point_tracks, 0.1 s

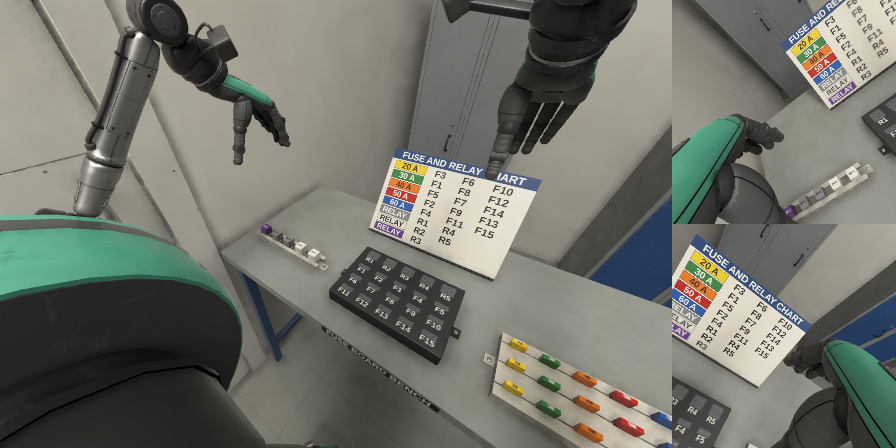R 242 -99 348, 2 79 62, 61 -50 62, 96, tips 15 -12 123, 21 106 124, 4 106 125, -13 107 122, -28 104 102. L -146 -150 474, 2 79 61, -60 50 -62, 96, tips 15 12 123, 21 -106 124, 4 -106 125, -13 -107 122, -28 -104 102. Base. Head 37 37. Camera 572, -2 -79 -62
0: (542.6, 55.7, 0.274)
1: (492.0, 169.7, 0.312)
2: (506.2, 144.1, 0.384)
3: (0.015, -0.012, 0.123)
4: (0.021, 0.106, 0.124)
5: (0.004, 0.106, 0.125)
6: (-0.013, 0.107, 0.122)
7: (-0.028, 0.104, 0.102)
10: (247.7, 78.1, 0.400)
11: (237.3, 157.4, 0.437)
12: (283.6, 139.9, 0.510)
13: (0.015, 0.012, 0.123)
14: (0.021, -0.106, 0.124)
15: (0.004, -0.106, 0.125)
16: (-0.013, -0.107, 0.122)
17: (-0.028, -0.104, 0.102)
base: (0.000, 0.000, 0.000)
head: (0.654, 0.643)

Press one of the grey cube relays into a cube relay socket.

0: (544.5, 55.5, 0.273)
1: (493.3, 169.9, 0.311)
2: (507.3, 144.1, 0.383)
10: (248.2, 77.7, 0.399)
11: (237.7, 157.2, 0.436)
12: (284.1, 139.7, 0.509)
base: (0.008, 0.040, 0.007)
